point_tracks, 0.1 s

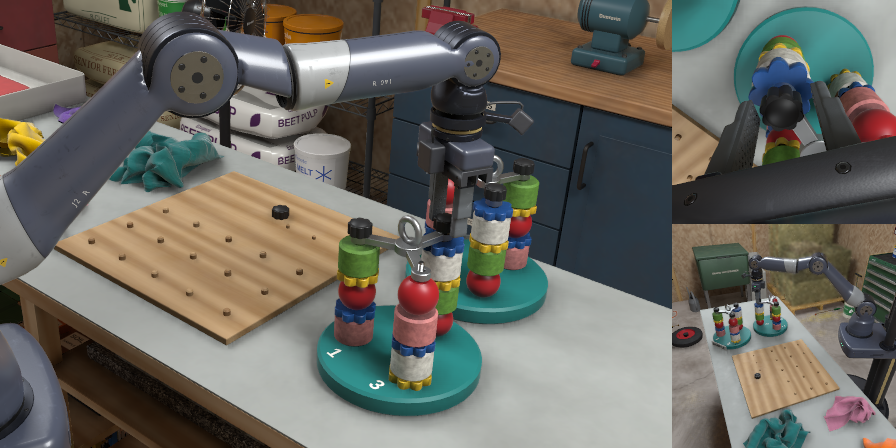R 149 -6 1146, -3 89 45, 42 42 -80, 44. Base. Camera 719, 4 -89 -45
0: (455.2, 133.5, 1.092)
1: (434.6, 208.5, 1.172)
2: (459.7, 228.4, 1.120)
base: (0.000, 0.000, 0.000)

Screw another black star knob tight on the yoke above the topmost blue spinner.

0: (455.1, 133.3, 1.092)
1: (426.4, 211.1, 1.163)
2: (467.8, 225.1, 1.129)
